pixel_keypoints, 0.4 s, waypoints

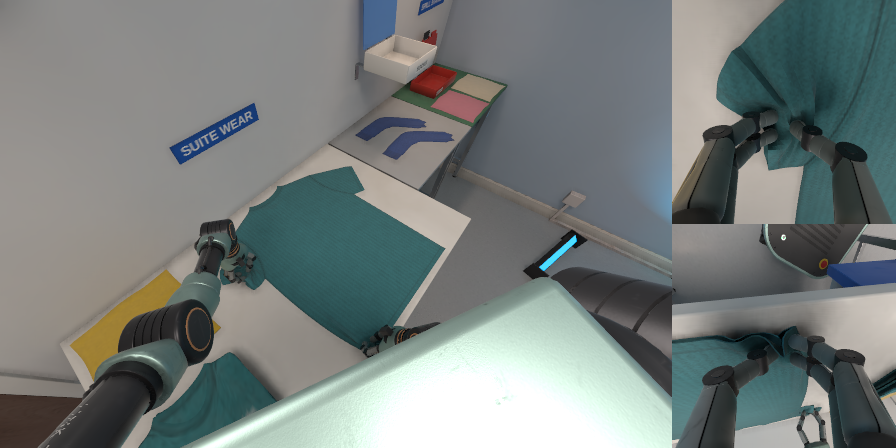R 100 338 728, -41 39 82, -61 55 -57, 9, tips 0 -13 144, 12 13 144, -12 14 146. L -306 162 858, 0 59 81, 63 -63 45, 12, tips 0 15 144, 12 -14 145, -12 -14 145. Base. Head -22 54. Camera 1606, 0 -59 -81

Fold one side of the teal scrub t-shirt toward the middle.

R561672510537669504532678511t500529484i500478491m500477489 L398544507412568502407574509t500471484i500524490m500523490 B500500500
